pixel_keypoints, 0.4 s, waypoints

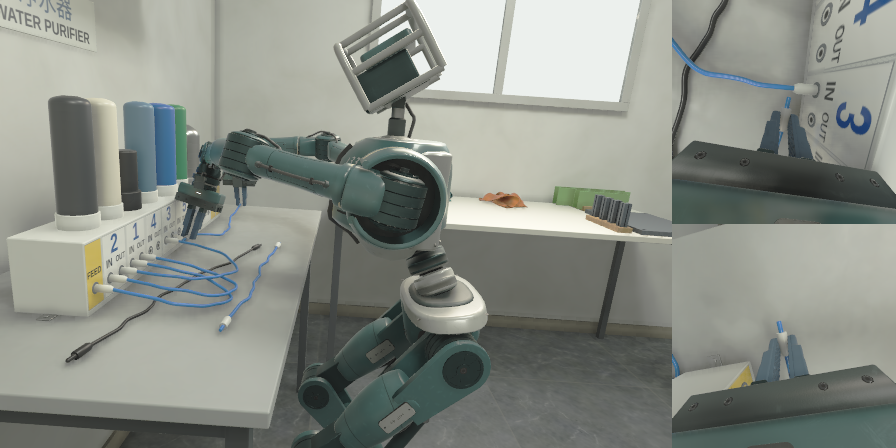R -338 -78 1573, -5 87 49, 100 5 1, 12. L -374 25 1124, -30 95 0, -95 -30 9, 12. Base. Camera 363, 7 -97 -23

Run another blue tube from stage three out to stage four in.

R399387414394438412400439417 L365399445347467458352471452 B500500500
